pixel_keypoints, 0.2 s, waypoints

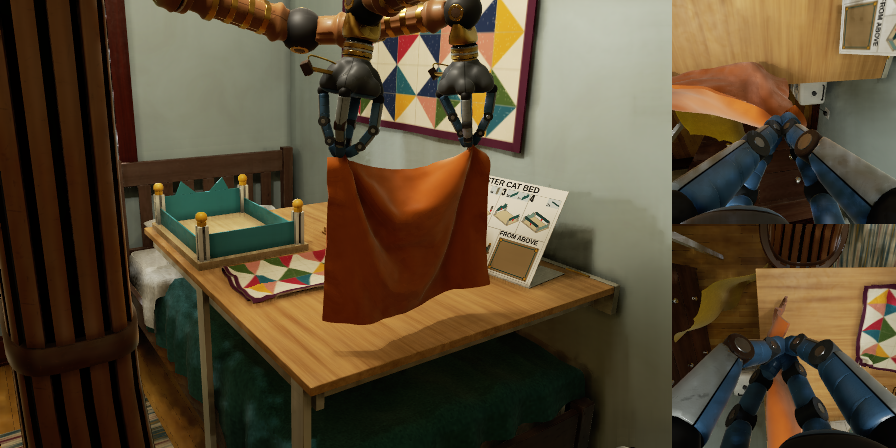R 11 -153 1176, -16 97 19, 22 -15 96, 0, tips 0 -9 178, 9 1 180, -4 5 181, -16 2 176. L 310 -202 1354, 13 92 37, 22 -39 89, 4, tips 0 6 182, 6 -5 182, -1 -17 179, -11 0 181. Base. Camera 645, 2 -96 -29

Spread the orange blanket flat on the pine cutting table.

R514298500t500525482i461499469m504460470r529499479 L628294500630368498630371502t500468480i456505469m500536475r540499468 B500500500
